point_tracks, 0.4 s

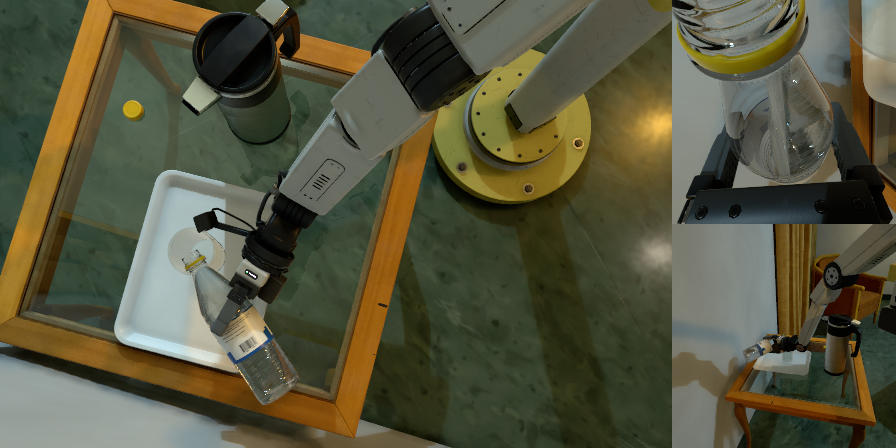R -147 128 926, -52 83 20, 13 -15 98, 62. Camera 1543, 0 -11 -99
0: (271.0, 244.3, 0.902)
1: (218.2, 326.0, 0.886)
2: (235.5, 308.8, 0.966)

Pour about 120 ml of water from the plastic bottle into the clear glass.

0: (269.4, 241.8, 0.897)
1: (216.8, 322.8, 0.880)
2: (234.5, 311.5, 0.951)
